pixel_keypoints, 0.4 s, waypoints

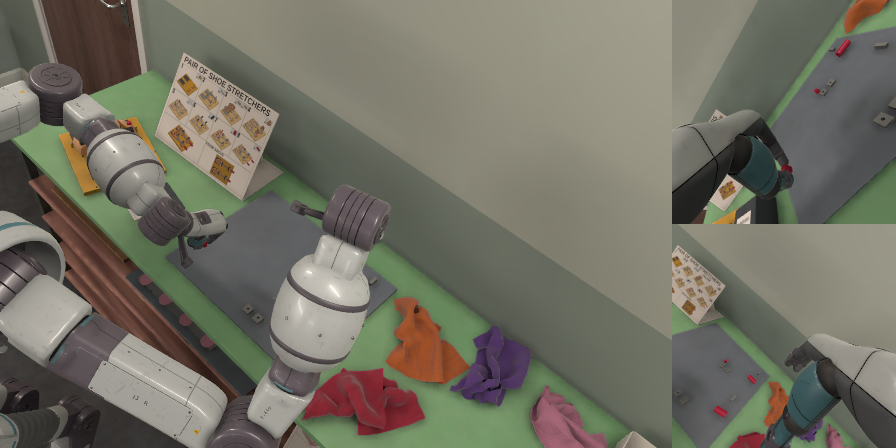R 37 57 1100, -13 66 74, 46 -62 63, 119, tips 21 -14 152, 30 130 154, 6 130 155. L -345 46 1479, -31 39 86, -75 46 -48, 0, tips 22 -44 153, 24 -74 155, 9 -55 79. Base. Camera 1303, 13 -66 -74

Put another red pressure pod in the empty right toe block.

R528479500 L373497500366526501370523499t502490497i501510497m500500500 B518568501
